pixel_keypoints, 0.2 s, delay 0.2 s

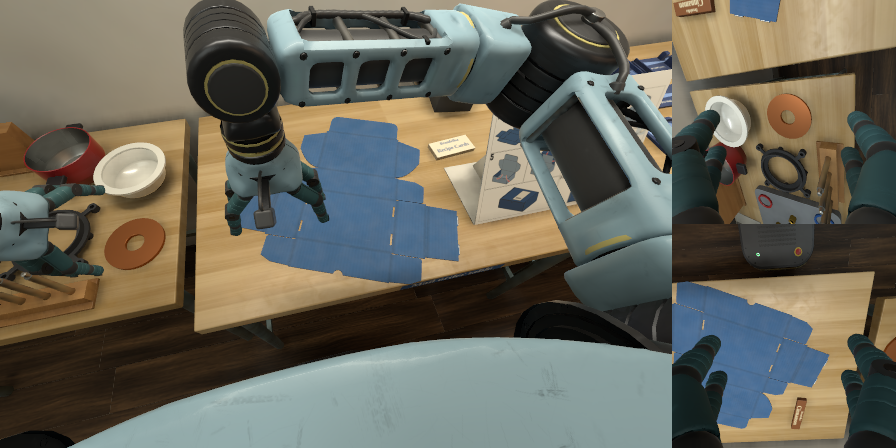R -83 -19 416, -1 48 87, -98 15 -9, 109, tips 19 -63 131, 19 63 131, -19 63 131, -19 -63 131. L -391 10 441, -2 8 100, 4 100 -8, 110, tips 19 63 131, 19 -63 131, -19 -63 131, -19 63 131. Base. Head -13 60. Camera 631, 0 -49 -87

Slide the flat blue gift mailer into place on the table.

R512394698530470645479445682t500520500i500481500m500481500r500519500 L261449709316503665318427649t500481500i500519500m500519500r500481500 B500500500
